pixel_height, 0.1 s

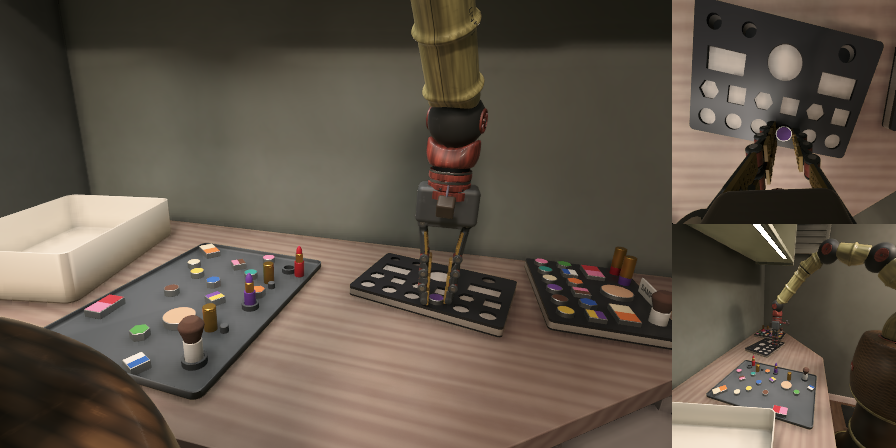R 178 308 601, 0 100 0, 97 0 -26, 24. Base. Camera 350, 1 31 95, 100 -2 0

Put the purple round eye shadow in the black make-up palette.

R436289042500500500510 B500500500
